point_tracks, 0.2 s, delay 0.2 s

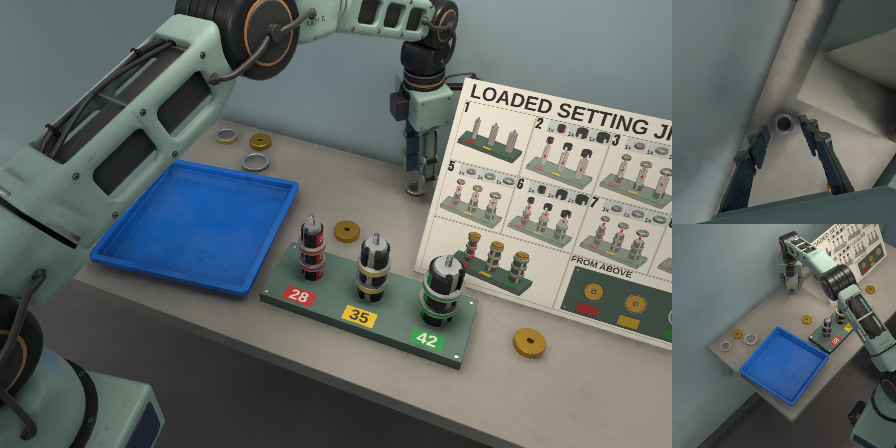R 148 -95 971, 6 70 71, 29 67 -68, 53. Base. Camera 653, 2 -72 -70
0: (420.9, 113.5, 0.885)
1: (409.8, 157.9, 0.996)
2: (425.8, 182.4, 0.946)
base: (0.000, 0.000, 0.000)

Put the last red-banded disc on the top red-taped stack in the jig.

0: (419.1, 123.5, 0.899)
1: (408.4, 166.1, 1.010)
2: (424.1, 190.7, 0.960)
